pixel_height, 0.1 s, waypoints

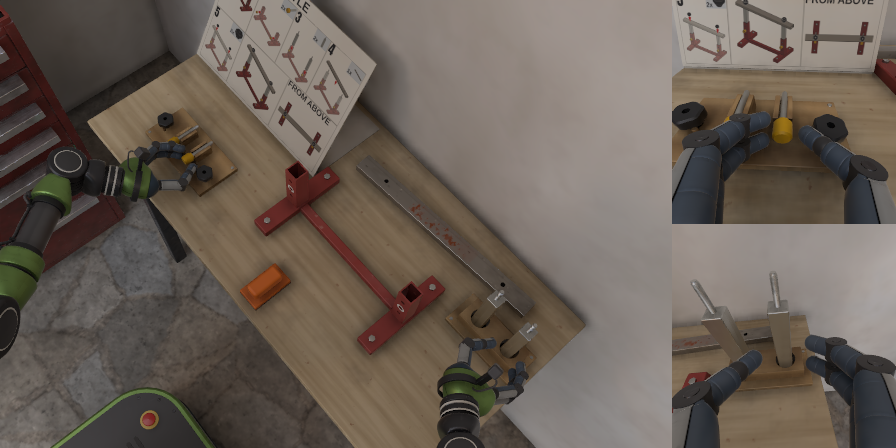R 327 1124 267, 67 47 57, 64 0 -76, 42, tips 0 -30 146, 12 29 147, -12 29 147. L -269 1233 703, 67 41 62, 65 7 -76, 27, tips 0 23 145, 12 -21 146, -12 -21 146. Base. Camera 1270, 4 91 42, 100 -4 0

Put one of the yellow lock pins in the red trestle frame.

R501358147500500500499t500500499i500501500m500500500 L183160036500501501501t500500500i500500500m500500500 B500500500
